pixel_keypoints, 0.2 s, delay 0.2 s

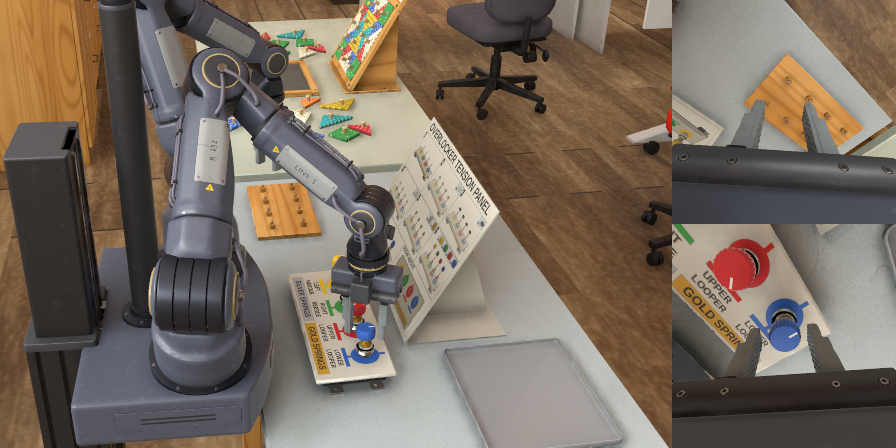R 50 176 1515, -1 87 48, 95 16 -26, 47. L -141 -132 1870, -2 87 49, -74 -34 58, 39. Base. Camera 1839, 1 -87 -49

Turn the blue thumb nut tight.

R531532487499621484559627490 L431325500 B500500500
